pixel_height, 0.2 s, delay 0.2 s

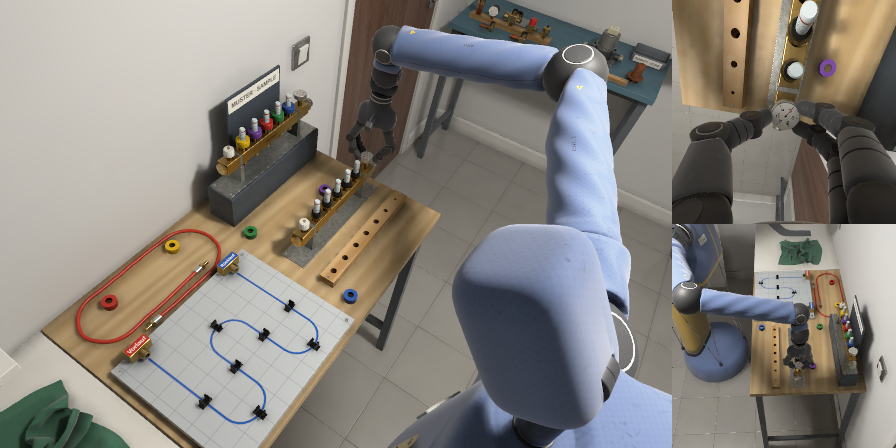R 186 967 1139, -4 100 -5, -90 -2 44, 27, tips 0 -26 175, 15 25 178, -15 22 177. Camera 1118, 7 75 66, 100 -9 0

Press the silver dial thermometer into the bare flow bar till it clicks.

R367158130500500500485t500538481i500468487m500471487
